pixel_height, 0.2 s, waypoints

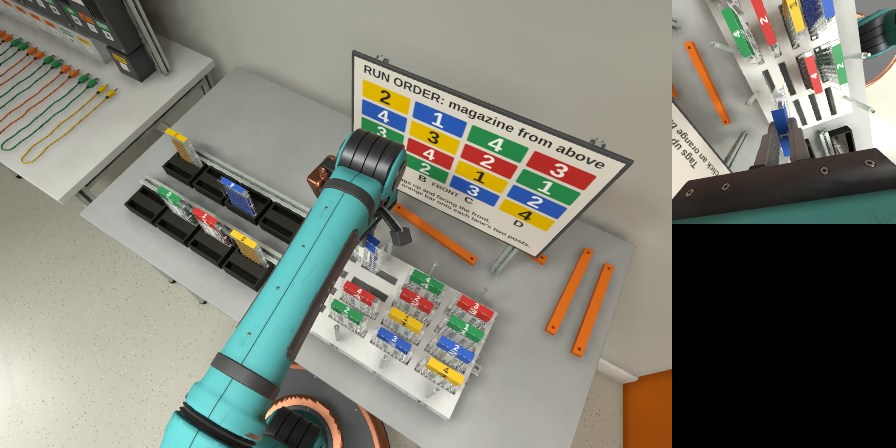R 32 686 345, -1 100 0, -66 -1 -75, 13. Base. Camera 905, -3 88 48, 100 3 0

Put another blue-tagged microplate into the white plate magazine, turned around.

R383246176500483499487 B500500500
